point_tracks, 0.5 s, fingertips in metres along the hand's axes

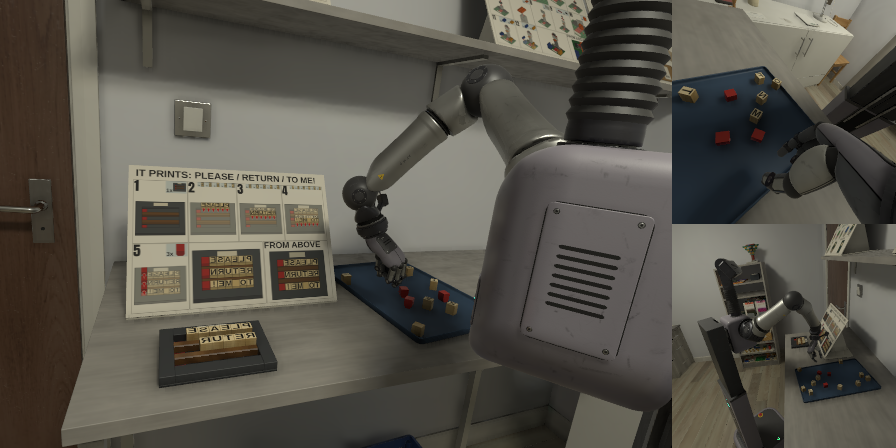R 111 116 873, -8 77 63, 71 49 -50, 15, tips 13 20 105, 13 59 105, 5 36 62, -8 34 55. Base. Camera 379, 10 -97 -23
0: (396.1, 235.2, 0.797)
1: (380.1, 272.3, 0.882)
2: (392.8, 281.4, 0.864)
3 thumb: (0.013, 0.020, 0.105)
4 index: (0.013, 0.059, 0.105)
5 middle: (0.005, 0.036, 0.062)
6 ring: (-0.008, 0.034, 0.055)
base: (0.000, 0.000, 0.000)

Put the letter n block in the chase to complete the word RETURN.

0: (449.1, 236.3, 0.810)
1: (440.2, 280.8, 0.880)
2: (455.5, 286.2, 0.859)
